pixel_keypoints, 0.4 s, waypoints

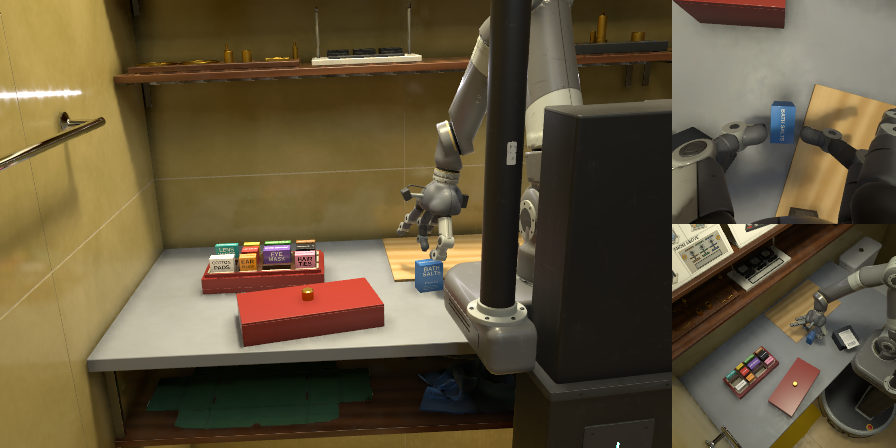R 221 70 1434, -17 95 27, -23 -30 93, 40, tips 0 -33 158, 30 124 157, 0 30 160, -30 124 157. Camera 606, -4 -95 -31

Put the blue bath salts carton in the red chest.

R602482504595559507588548501t500506500i500499501m500495500r500499500
